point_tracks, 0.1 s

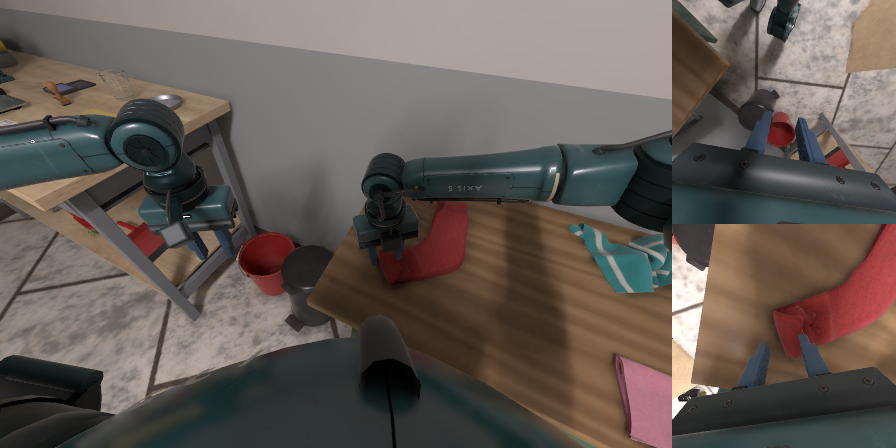R 106 68 539, 15 66 74, 98 -22 0, 42. L -205 45 430, 0 68 73, -99 9 -8, 34. Base. Camera 1295, 0 -68 -73
0: (384.1, 217.1, 0.451)
1: (370.2, 258.2, 0.539)
2: (398.5, 251.9, 0.539)
10: (184.2, 195.9, 0.342)
11: (198.5, 250.9, 0.428)
12: (231.1, 247.8, 0.432)
base: (0.000, 0.000, 0.000)

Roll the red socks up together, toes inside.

0: (382.9, 226.2, 0.464)
1: (369.6, 264.8, 0.552)
2: (397.2, 258.8, 0.552)
10: (184.2, 195.8, 0.342)
11: (198.5, 250.8, 0.428)
12: (231.2, 247.8, 0.432)
